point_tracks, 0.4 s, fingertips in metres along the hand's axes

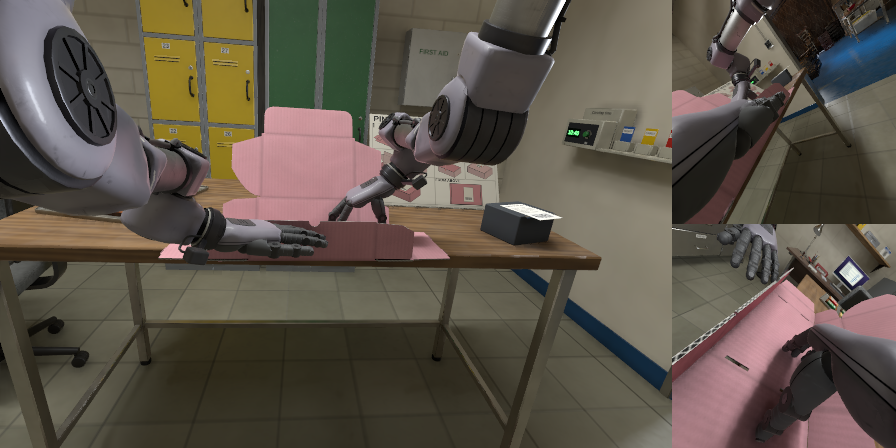R 52 26 787, -10 93 35, -99 -6 -12, 96, tips 15 -14 123, 26 105 124, 5 107 125, -16 107 121, -40 103 103. L -100 95 601, 26 82 52, -79 48 -37, 29, tips 56 -104 74, 30 -143 97, 5 -153 102, -20 -145 98, -43 -117 90. Base. Camera 1097, 6 -94 -33
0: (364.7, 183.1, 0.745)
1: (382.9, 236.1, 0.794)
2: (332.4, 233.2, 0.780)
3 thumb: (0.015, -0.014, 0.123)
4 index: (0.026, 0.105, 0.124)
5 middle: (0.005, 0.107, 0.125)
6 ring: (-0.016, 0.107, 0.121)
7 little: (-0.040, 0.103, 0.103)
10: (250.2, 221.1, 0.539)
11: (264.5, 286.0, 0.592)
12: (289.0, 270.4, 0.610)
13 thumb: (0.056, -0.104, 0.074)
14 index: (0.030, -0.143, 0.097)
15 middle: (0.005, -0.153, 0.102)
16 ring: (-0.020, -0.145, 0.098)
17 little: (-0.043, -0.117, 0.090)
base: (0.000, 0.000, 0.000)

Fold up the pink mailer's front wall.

0: (365.1, 191.2, 0.745)
1: (383.0, 243.7, 0.791)
2: (335.1, 241.8, 0.779)
3 thumb: (0.016, 0.001, 0.127)
5 middle: (0.005, 0.085, 0.129)
6 ring: (-0.016, 0.107, 0.122)
10: (248.3, 230.6, 0.516)
11: (263.5, 297.4, 0.569)
12: (289.3, 280.6, 0.587)
16 ring: (-0.020, -0.144, 0.097)
17 little: (-0.043, -0.121, 0.087)
